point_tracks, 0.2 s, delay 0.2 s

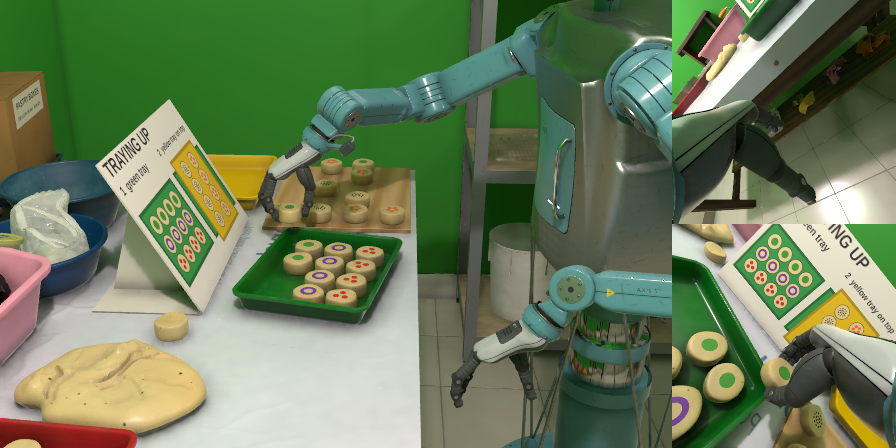R -91 -25 1572, 1 92 39, -99 6 -11, 41, tips 15 18 124, 21 74 125, 5 74 125. L 253 271 1286, 1 92 39, 100 -3 3, 96, tips 15 12 123, 21 -106 124, 4 -106 125. Base. Camera 1449, -1 -92 -39
0: (286.3, 151.2, 1.526)
1: (304.0, 209.1, 1.576)
2: (272.6, 210.9, 1.569)
3: (0.015, 0.018, 0.124)
4: (0.021, 0.074, 0.125)
5: (0.005, 0.074, 0.125)
10: (498.5, 327.7, 1.239)
11: (529.7, 392.2, 1.287)
12: (457.4, 394.6, 1.284)
13: (0.015, 0.012, 0.123)
14: (0.021, -0.106, 0.124)
15: (0.004, -0.106, 0.125)
base: (0.000, 0.000, 0.000)

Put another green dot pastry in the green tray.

0: (283.9, 170.5, 1.430)
1: (298.3, 230.4, 1.485)
2: (274.3, 234.5, 1.469)
3: (0.015, 0.026, 0.123)
4: (0.021, 0.070, 0.124)
5: (0.005, 0.071, 0.124)
10: (498.5, 327.8, 1.239)
11: (529.6, 392.2, 1.287)
12: (457.3, 394.6, 1.284)
